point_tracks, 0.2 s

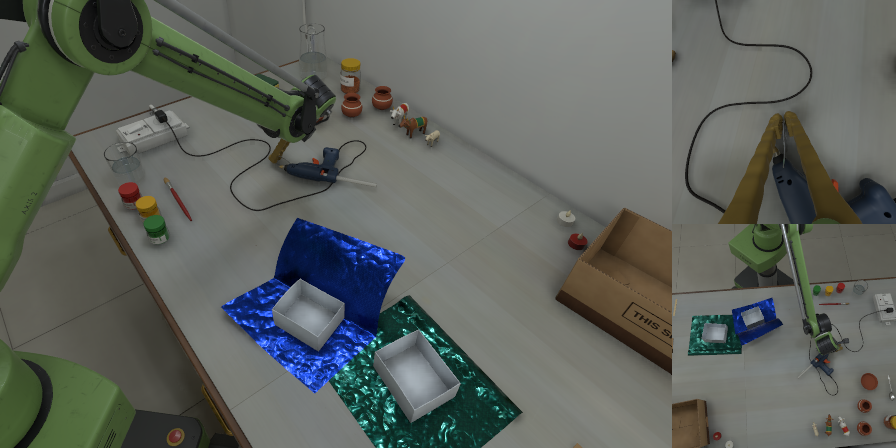R -164 -188 1266, -45 41 79, 53 -59 61, 2. Camera 800, 0 -70 -71
0: (291.6, 129.7, 1.170)
1: (272.7, 156.6, 1.259)
2: (277.6, 152.6, 1.272)

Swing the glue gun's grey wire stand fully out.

0: (291.5, 129.1, 1.169)
1: (268.1, 160.0, 1.246)
2: (281.9, 148.6, 1.283)
